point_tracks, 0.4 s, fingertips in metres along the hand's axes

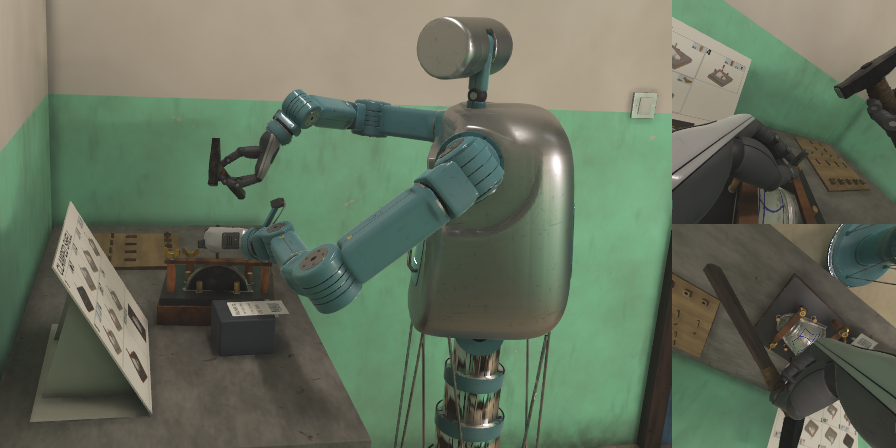R -253 -121 1910, -99 16 -6, 15 99 4, 9, tips 17 38 122, 17 65 127, 2 61 127. L -256 35 1869, -24 8 97, 97 2 24, 2, tips 16 -39 124, 23 -56 126, 4 -57 126. Base. Camera 1535, 6 -96 -26
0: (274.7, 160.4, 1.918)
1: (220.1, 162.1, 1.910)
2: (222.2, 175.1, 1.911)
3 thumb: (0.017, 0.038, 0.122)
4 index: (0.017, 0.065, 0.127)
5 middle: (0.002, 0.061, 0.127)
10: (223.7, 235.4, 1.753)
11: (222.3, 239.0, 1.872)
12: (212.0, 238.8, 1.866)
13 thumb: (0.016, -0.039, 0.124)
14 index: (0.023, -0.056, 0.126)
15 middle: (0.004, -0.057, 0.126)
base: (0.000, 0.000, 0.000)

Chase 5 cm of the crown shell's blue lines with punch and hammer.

0: (278.7, 159.6, 1.919)
1: (224.4, 161.9, 1.911)
2: (225.6, 170.8, 1.912)
3 thumb: (0.018, 0.061, 0.112)
4 index: (0.019, 0.051, 0.123)
5 middle: (0.004, 0.043, 0.118)
10: (227.9, 234.2, 1.756)
11: (225.7, 238.9, 1.874)
12: (216.5, 238.1, 1.869)
13 thumb: (0.018, -0.060, 0.115)
14 index: (0.021, -0.043, 0.121)
15 middle: (0.004, -0.049, 0.122)
